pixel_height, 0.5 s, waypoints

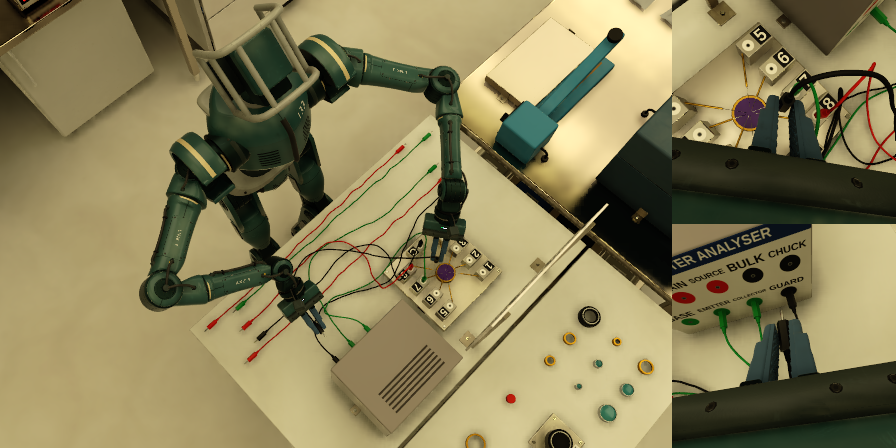R -58 1643 350, 48 66 -57, -77 0 -64, 12. L 273 1641 548, -11 78 -61, -98 2 20, 12. Base. Camera 1783, -1 93 37, 100 1 0

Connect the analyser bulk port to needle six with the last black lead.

R339337118501491499488 L439284095492497504488 B500500500
